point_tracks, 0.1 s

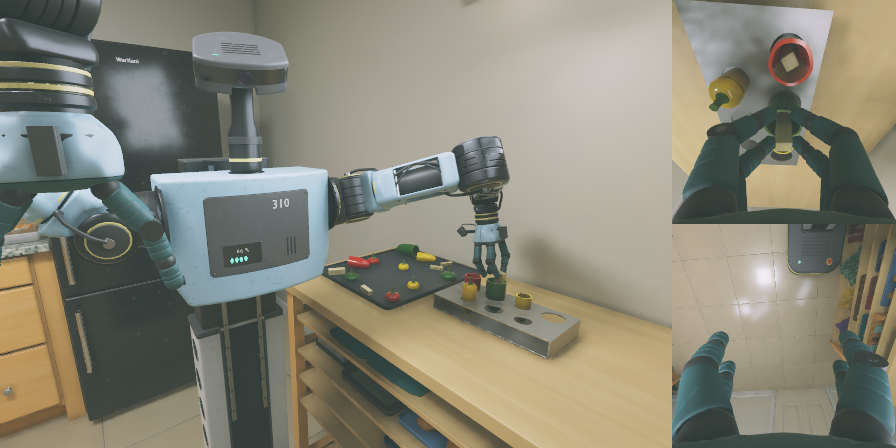R -207 49 284, 1 97 23, 84 -14 52, 112, tips 19 -66 131, 19 66 131, -19 66 131, -19 -66 131. L 432 130 958, 14 99 5, 78 -15 61, 13, tips 19 15 131, 19 -15 131, -19 -16 131, -19 16 132. Base. Camera 1330, -1 -97 -23
0: (51.6, 131.0, 0.256)
1: (-30.5, 303.9, 0.250)
2: (169.6, 266.8, 0.318)
3: (0.019, -0.066, 0.131)
4: (0.019, 0.066, 0.131)
5: (-0.019, 0.066, 0.131)
6: (-0.019, -0.066, 0.131)
10: (486.9, 227.1, 0.952)
11: (495.2, 268.8, 0.968)
12: (489.1, 271.5, 0.948)
13: (0.019, 0.015, 0.131)
14: (0.019, -0.015, 0.131)
15: (-0.019, -0.016, 0.131)
16: (-0.019, 0.016, 0.132)
base: (0.000, 0.000, 0.000)

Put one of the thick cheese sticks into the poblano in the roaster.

0: (51.4, 131.1, 0.256)
1: (-30.8, 304.0, 0.250)
2: (169.5, 267.0, 0.318)
10: (486.3, 229.5, 0.955)
11: (495.7, 270.5, 0.975)
12: (487.4, 274.3, 0.947)
13: (0.019, 0.022, 0.131)
14: (0.019, -0.022, 0.131)
15: (-0.019, -0.013, 0.128)
16: (-0.019, 0.012, 0.128)
